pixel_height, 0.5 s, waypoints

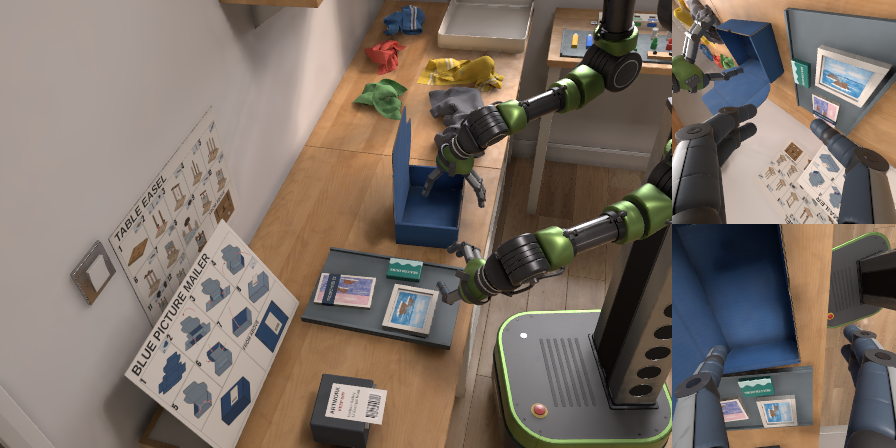R 195 1089 1195, 0 100 0, 95 0 -31, 126, tips 0 -74 146, 12 72 147, -12 72 146. L 144 1017 887, -34 53 78, -46 63 -63, 59, tips 0 38 146, 12 -38 147, -12 -38 146. Base. Camera 1221, -7 70 72, 100 10 0

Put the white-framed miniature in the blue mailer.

R452195132t500500500i500501500m500500501 L448268203500500500501t500500500i500499500m500500500 B539636503
